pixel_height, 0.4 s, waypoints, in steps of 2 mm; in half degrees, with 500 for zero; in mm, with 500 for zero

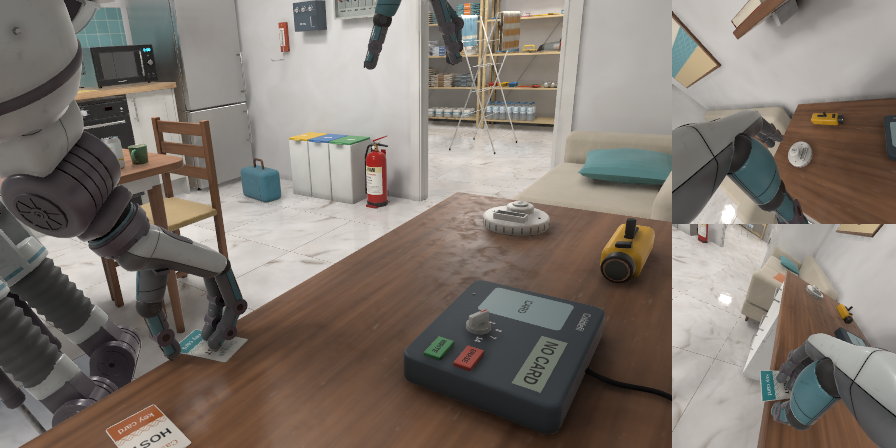R -203 344 554, -5 100 -4, 81 7 59, 31, tips 21 32 153, 34 84 155, 9 83 155. L 127 33 893, 0 100 0, -99 0 -12, 119, tips 22 14 152, 30 -130 154, 6 -130 154. Camera 1147, -2 34 94, 100 6 0

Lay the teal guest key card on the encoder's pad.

R187338400500500501499t500500500i500501500m500501500 L412056556500500500500
